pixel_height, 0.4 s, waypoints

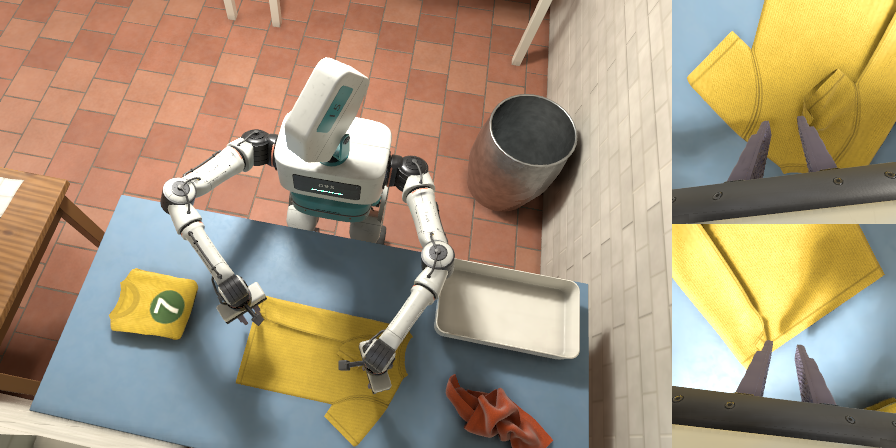R -246 1484 353, 3 100 -3, -83 1 -56, 34. L 108 1473 177, -2 100 -7, -27 6 96, 40. Base. Camera 1536, 1 91 41, 100 -1 0

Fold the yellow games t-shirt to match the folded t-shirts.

R247325069491500495505 L365385087486449517500 B500500500
